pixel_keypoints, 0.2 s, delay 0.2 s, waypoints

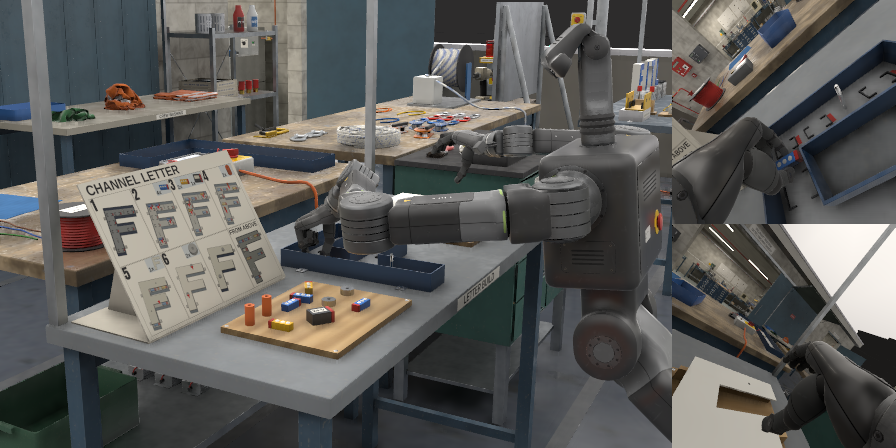R 286 -155 2190, -43 62 66, -50 -77 39, 86, tips 15 -4 124, 21 98 125, 4 97 125, -12 98 122, -28 98 106. L -47 75 1904, -5 96 27, 87 17 -45, 8, tips 13 -31 124, 16 -64 125, 7 -45 63, -10 -43 56, -22 -42 51. Base. Camera 566, 1 -97 -25

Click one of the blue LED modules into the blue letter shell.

R634361500620431501599389499t500500500i500500500m500500500r500500500l500500500 L480470500485549499472545501t501502500i500500500m500501508r500502508l501502505 B500500500
